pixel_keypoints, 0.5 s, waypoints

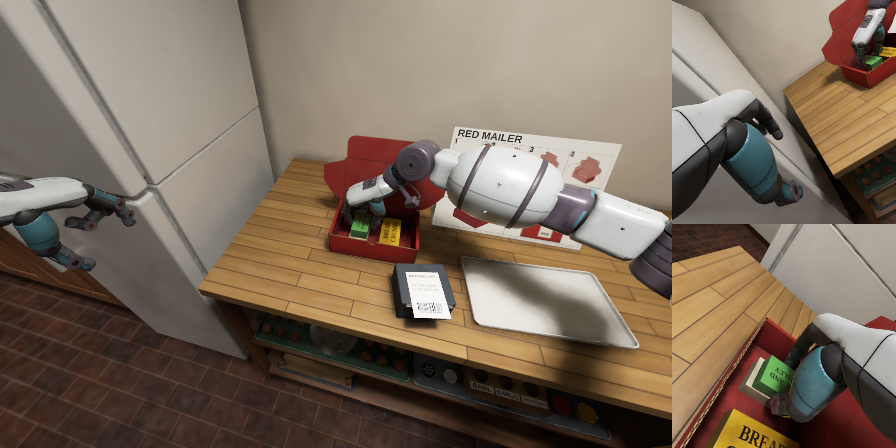R 74 -5 758, 3 64 77, -97 -17 17, 25, tips 22 27 153, 22 89 155, 9 56 79. L -412 27 464, 6 59 81, -31 78 -54, 49, tips 21 -11 153, 21 -105 155, 8 -54 93. Base. Head -2 44. Camera 593, 0 -71 -70

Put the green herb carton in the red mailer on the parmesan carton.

R526445488533494488515489490t500498500i500501500m500500500 L267443581301524586334484563t500502500i500499500m500500500 B500500500
